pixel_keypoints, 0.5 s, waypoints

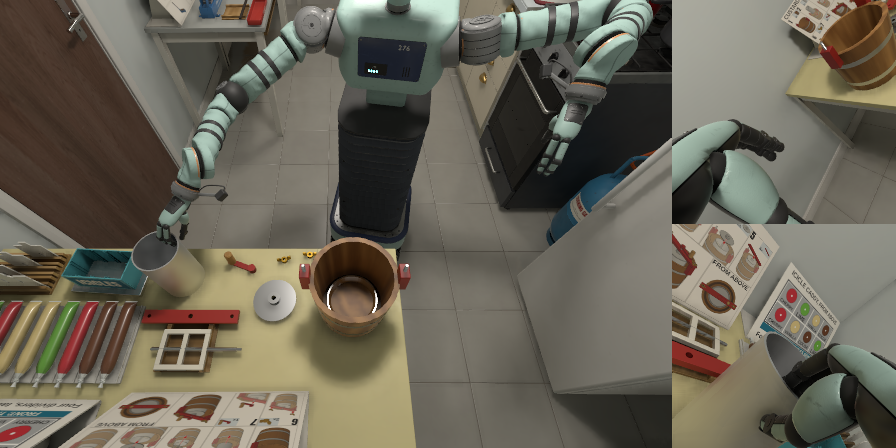R -401 38 805, -17 73 66, -56 48 -67, 12, tips 13 28 105, 18 52 105, 3 51 105. L 455 -152 696, 1 54 84, 36 -79 50, 81, tips 13 10 103, 18 -89 104, 3 -90 105. Base. Camera 1608, -2 -54 -84

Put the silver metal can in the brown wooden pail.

R333466499345518495338524504t500506500i500491500m500491500 L740325500
